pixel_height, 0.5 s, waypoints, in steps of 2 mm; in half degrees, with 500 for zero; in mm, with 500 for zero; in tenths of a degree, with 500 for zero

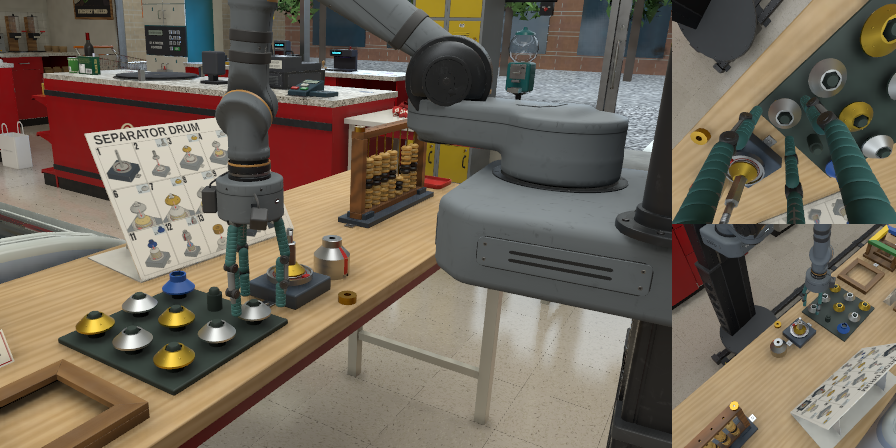R -123 411 881, 1 100 0, -53 0 -84, 69. Base. Camera 1263, 1 31 95, 100 -2 0

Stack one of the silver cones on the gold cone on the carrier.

R253306418500500501478 B500500500
